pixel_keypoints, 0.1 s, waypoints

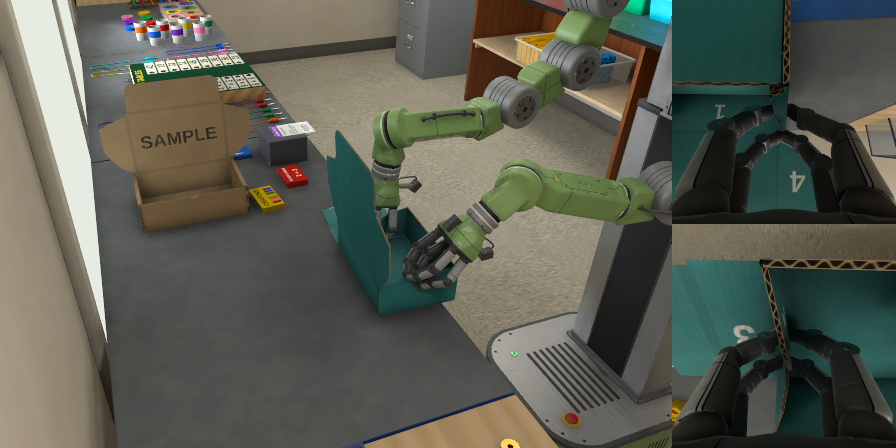R 81 25 1343, -15 86 49, 35 51 -79, 0, tips 20 -3 143, 18 11 142, -18 7 142, -18 -8 143. L 150 100 1126, -71 68 19, 29 52 -80, 3, tips 19 7 143, 18 -12 142, -18 -6 146, -18 2 146. Base. Camera 1534, 0 -84 -55

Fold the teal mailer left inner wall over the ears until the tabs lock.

R545445499533513499537520499t500515491i500484493m500489495r500513494 L622523504581595512577587508t500476485i500527483m500545465r500456463 B500500500
